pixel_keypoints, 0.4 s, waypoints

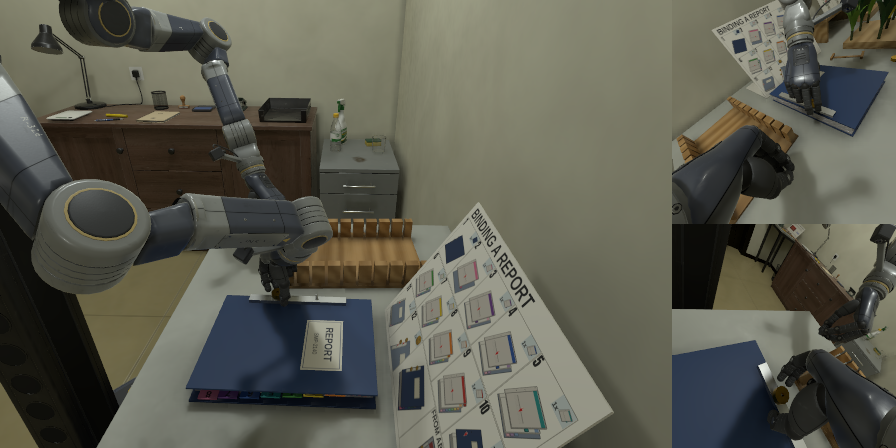R -119 139 791, -1 88 47, -53 -40 74, 42, tips 15 18 124, 24 75 125, 6 76 126, -10 41 66, -21 39 59. L -184 19 931, -21 94 27, -87 -30 40, 0, tips 15 -42 124, 22 -51 126, 4 -49 125, -12 -51 122, -28 -53 109. Base. Camera 561, 1 -88 -48

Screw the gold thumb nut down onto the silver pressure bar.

R437524502452603522431595483t500508500i500494500m500493500r500500499l500500500 L431438500419507501428513498t500497499i500502499m500500500l500500500 B500500500
